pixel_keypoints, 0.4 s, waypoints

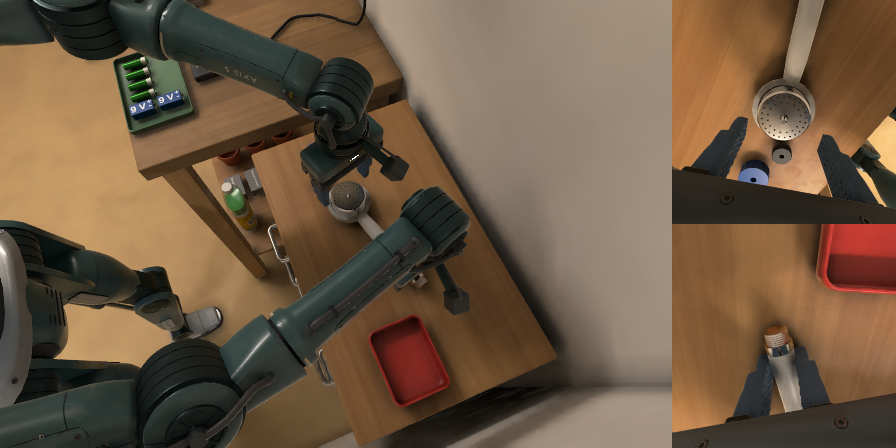R 117 72 636, 4 36 93, -78 59 -19, 23. L 12 -65 638, 3 38 92, -78 59 -21, 71. Base. Camera 636, -5 -38 -92

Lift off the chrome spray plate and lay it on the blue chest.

R584532502577560498567572505 L510401557489482548531435546
